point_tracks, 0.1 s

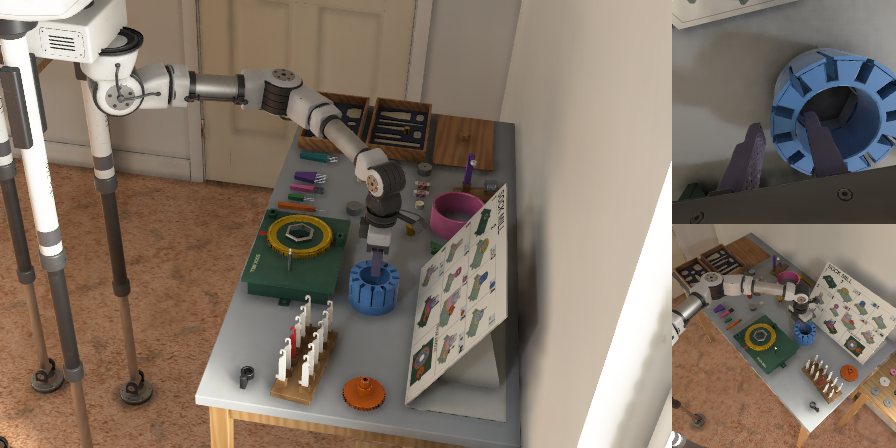R 89 89 1921, -6 80 59, -13 58 -80, 36. Base. Camera 1272, 5 -80 -59
0: (380.6, 219.2, 1.850)
1: (377.0, 255.6, 1.943)
2: (374.6, 271.6, 1.898)
base: (0.000, 0.000, 0.000)

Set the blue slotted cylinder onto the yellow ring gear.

0: (380.3, 221.5, 1.853)
1: (376.8, 257.7, 1.947)
2: (374.4, 273.7, 1.902)
